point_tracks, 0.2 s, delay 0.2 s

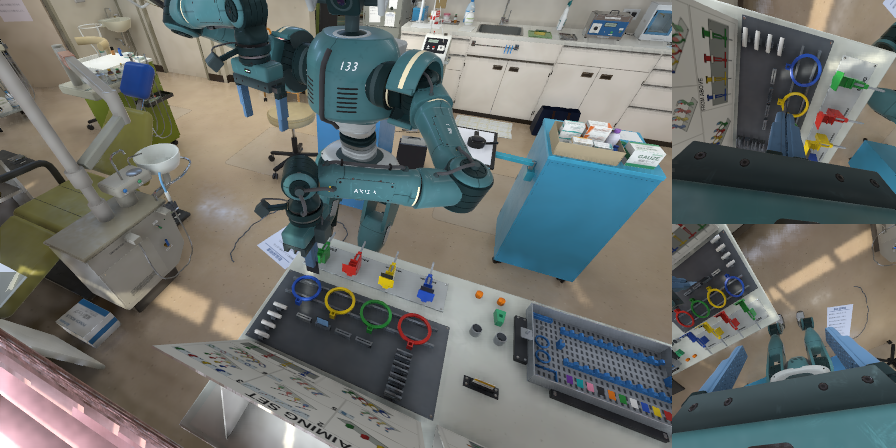R -163 -244 704, 0 73 69, -78 -43 46, 110. L -53 77 659, 4 75 66, 40 -62 67, 0. Base. Camera 1533, 0 -73 -69
0: (254.6, 59.8, 0.622)
1: (284.1, 124.7, 0.675)
2: (245.9, 109.5, 0.734)
10: (304.8, 216.5, 0.579)
11: (312.7, 255.6, 0.666)
12: (308.5, 262.2, 0.652)
base: (0.000, 0.000, 0.000)

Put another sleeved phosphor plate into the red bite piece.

0: (254.6, 59.8, 0.622)
1: (284.1, 124.7, 0.675)
2: (246.0, 109.5, 0.734)
10: (328.4, 190.7, 0.598)
11: (335.0, 232.2, 0.683)
12: (331.3, 238.2, 0.670)
